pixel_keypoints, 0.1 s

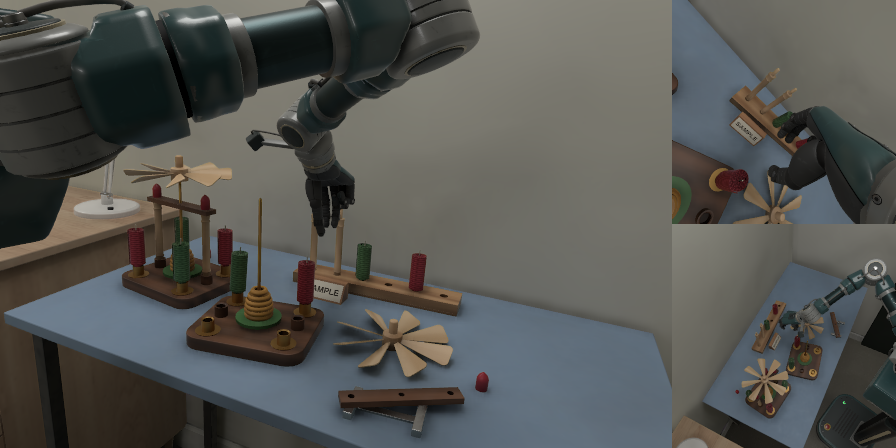R -19 1 926, 6 97 24, 29 -25 92, 42, tips 15 18 124, 24 75 125, 7 75 125, -10 40 66, -21 39 59. Base. Camera 1248, 6 -96 -28

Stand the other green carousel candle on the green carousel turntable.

R504397545498493544512482544t500500500i500500500m500500500l500500500 B500500500
